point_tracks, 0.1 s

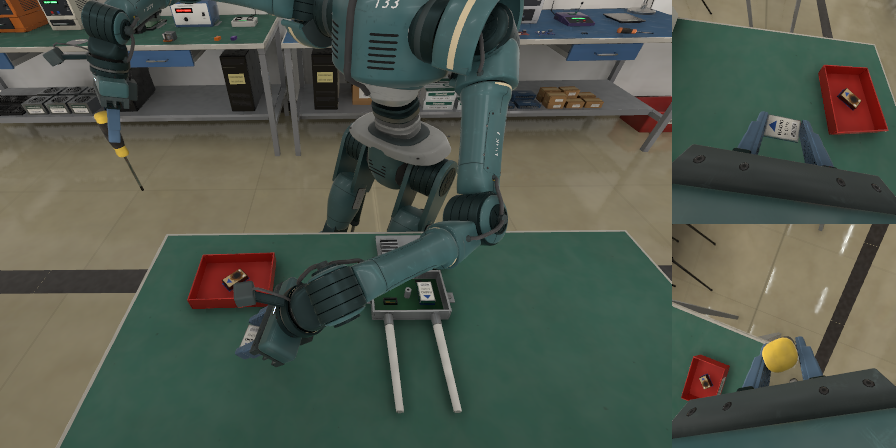R -478 -196 720, -29 81 50, -56 -57 60, 33. L -136 180 540, -65 45 61, 20 -68 71, 45. Base. Camera 591, -1 -73 -69
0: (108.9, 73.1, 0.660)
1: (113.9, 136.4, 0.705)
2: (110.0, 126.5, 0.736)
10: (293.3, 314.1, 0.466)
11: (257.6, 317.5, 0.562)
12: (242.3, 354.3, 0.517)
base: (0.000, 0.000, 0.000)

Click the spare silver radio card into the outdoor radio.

0: (108.9, 73.1, 0.660)
1: (112.7, 133.3, 0.714)
2: (111.2, 129.5, 0.726)
10: (292.8, 311.5, 0.461)
11: (255.8, 317.7, 0.554)
12: (242.6, 349.3, 0.515)
